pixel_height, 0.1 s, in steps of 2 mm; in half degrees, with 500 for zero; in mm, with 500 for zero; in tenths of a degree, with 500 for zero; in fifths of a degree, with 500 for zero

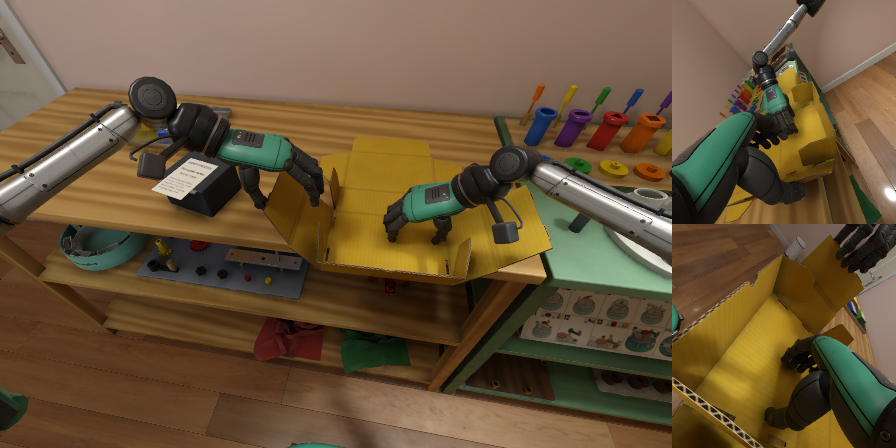R 146 458 379, 1 99 14, -99 -1 15, 65, tips 14 7 124, 20 88 125, 4 85 125, -12 87 121, -27 88 109. L -78 341 358, 27 96 1, -96 27 -1, 65, tips 15 -6 125, 21 -86 126, 4 -86 125, -12 -87 122, -28 -89 109. Base. Head 10 43. Camera 1335, -1 74 67, 100 1 0

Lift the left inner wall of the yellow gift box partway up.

R414242430499500500486t501505500i500496500m500500500r500500500l500500500 L322196504500505511497t500498500i500499500m500500500r500500500 B500500500 E500499
